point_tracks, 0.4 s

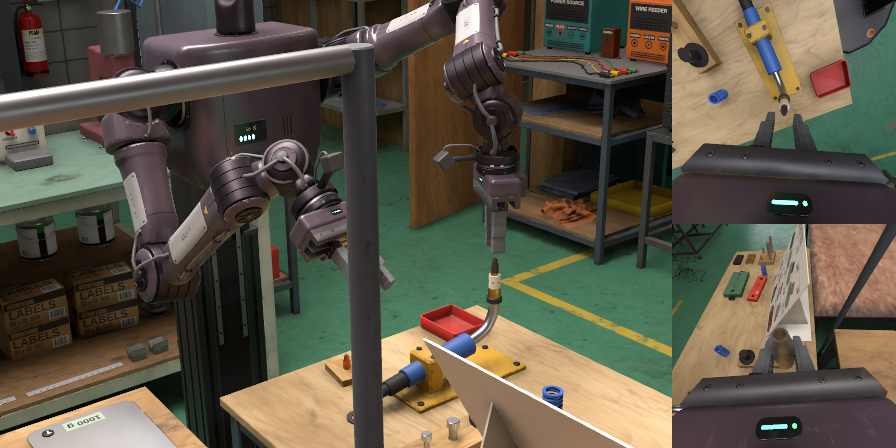R 52 77 1201, 56 74 -37, -74 26 -62, 25. L 256 29 1475, 4 94 34, -11 -33 94, 26. Base. Camera 756, -4 -94 -34
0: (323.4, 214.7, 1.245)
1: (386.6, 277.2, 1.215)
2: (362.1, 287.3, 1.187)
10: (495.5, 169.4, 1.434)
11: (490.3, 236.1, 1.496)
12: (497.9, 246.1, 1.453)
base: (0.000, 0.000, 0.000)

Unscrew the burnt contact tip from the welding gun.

0: (324.3, 213.7, 1.247)
1: (380.8, 278.7, 1.209)
2: (369.9, 283.2, 1.196)
10: (495.4, 169.6, 1.436)
11: (490.4, 236.2, 1.498)
12: (497.7, 246.2, 1.455)
